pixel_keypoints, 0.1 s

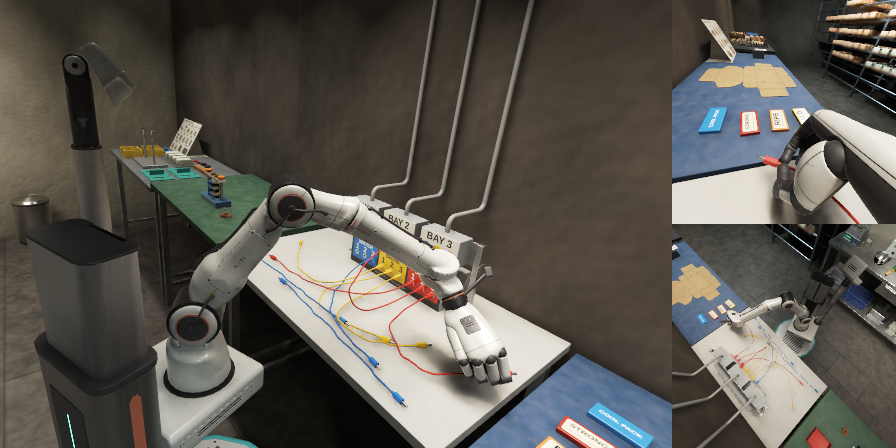R 392 370 942, 38 85 38, 12 36 -93, 0, tips 25 56 155, 26 77 157, 10 62 100, -14 58 88, -30 57 80. Base. Camera 686, 9 -93 -35

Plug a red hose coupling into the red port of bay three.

R645663505653710509659722502t500504498i501495498m500500501r500500500l500500500 B500500500
